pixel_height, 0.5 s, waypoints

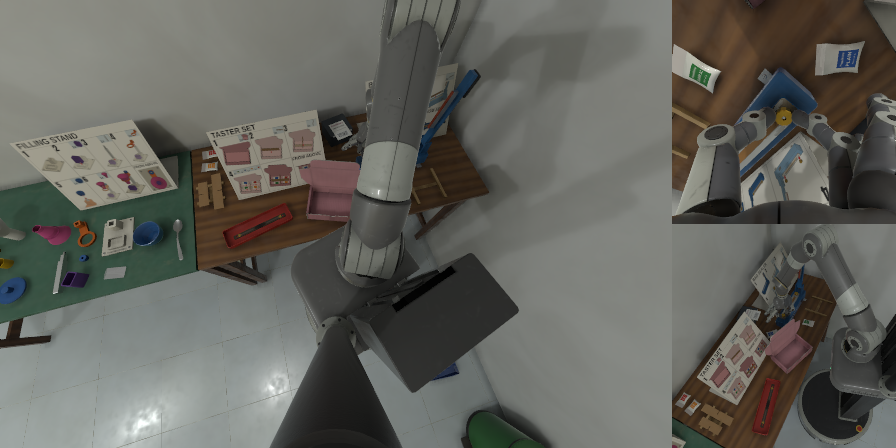R 141 811 635, 0 100 0, -80 0 60, 20, tips 0 -23 175, 30 109 169, 0 20 177, -30 111 169. Camera 912, 0 93 36, 100 0 0

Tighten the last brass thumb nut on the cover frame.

R367155102499629500485t500509497i500490506m500485495r500491505
